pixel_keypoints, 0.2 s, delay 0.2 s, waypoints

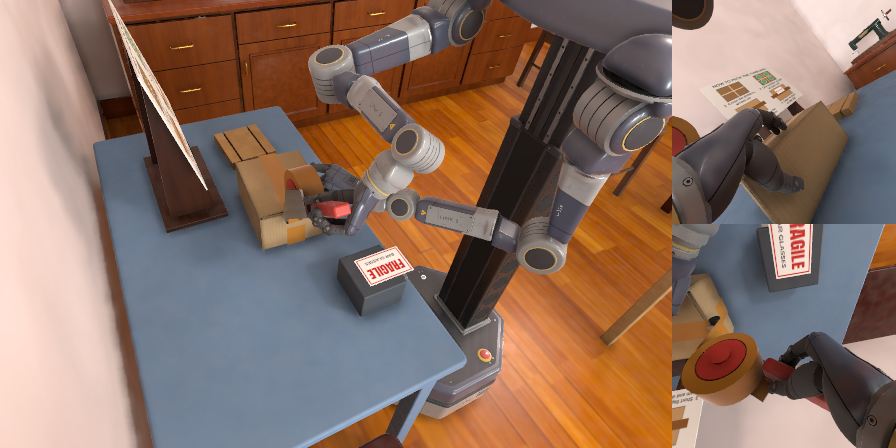R -42 -23 821, -95 1 31, 14 91 39, 14, tips 19 25 128, 22 58 126, 7 49 121, -8 32 106, -20 32 95. L -45 -91 1094, -69 24 69, 57 75 32, 80, tips 15 1 124, 23 -94 126, 6 -94 125, -10 -40 66, -22 -40 59. Base. Camera 825, 7 -69 -72

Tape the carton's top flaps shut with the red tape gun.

R541525526480506513481518513t488520495i498481492m497490493r502494493l504496495 L514427503492470503470428505t500500500i500500500m500500500r501501502l500500500 B500500500
